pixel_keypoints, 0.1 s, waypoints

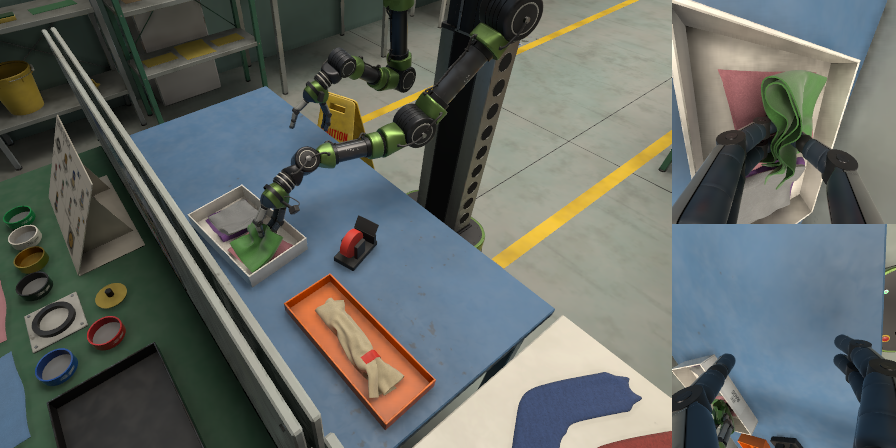R -94 -347 1481, -24 81 53, 86 -8 50, 109, tips 0 -64 146, 12 62 147, -12 63 147. L -205 24 1212, -34 86 38, -62 10 -78, 0, tips 0 8 146, 12 -5 147, -12 -7 147. Base. Camera 944, -3 -69 -72

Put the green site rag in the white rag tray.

R480302500455350498489352502i500500500m500500500 L441457504425513501433512507t500481490i500515493m500515493 B500500500
